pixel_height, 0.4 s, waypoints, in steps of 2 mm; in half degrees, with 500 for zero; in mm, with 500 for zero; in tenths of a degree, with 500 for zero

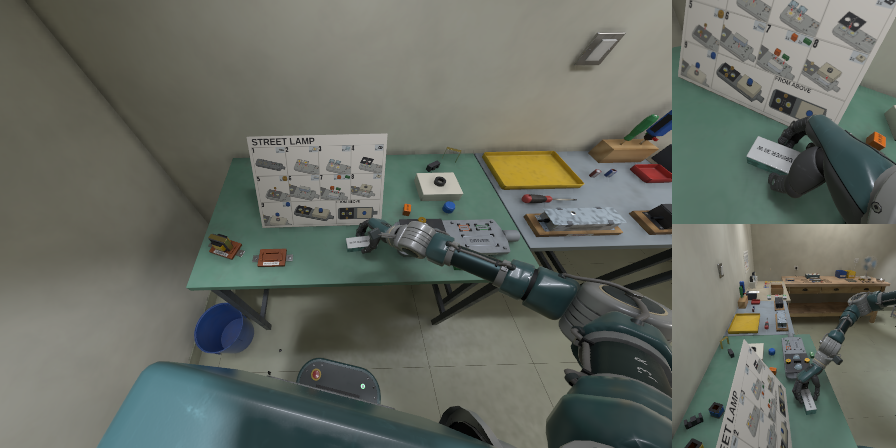R 86 635 371, -42 91 -4, -13 -1 99, 44, tips 15 17 124, 24 77 126, 6 76 125, -10 40 66, -21 39 59. Base. Camera 1511, 0 82 57, 100 0 0

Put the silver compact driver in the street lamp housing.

R362241438500500500490t500504500i500492500m500497500r500500501l500500500 B500500500
